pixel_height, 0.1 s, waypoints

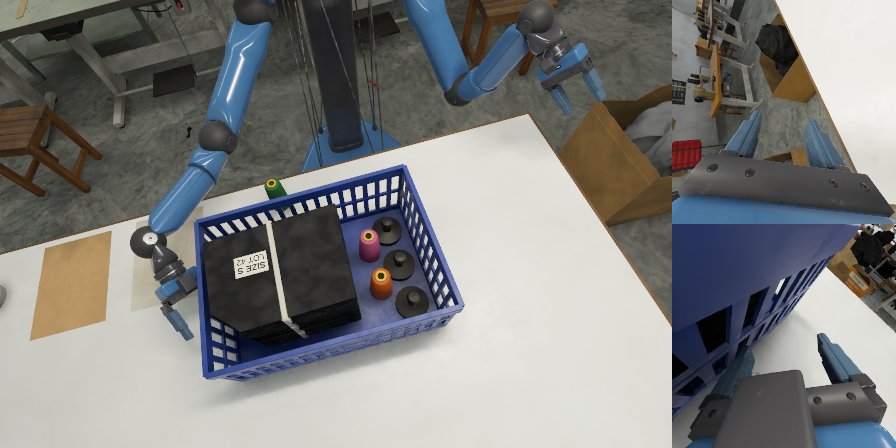R -402 802 170, 50 51 -70, -45 -55 -71, 91. L 508 679 631, 55 58 -60, -55 79 26, 60. Camera 885, -10 89 45, 99 12 0

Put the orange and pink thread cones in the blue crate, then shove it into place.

R239315077513486495503 L584101205500500500500
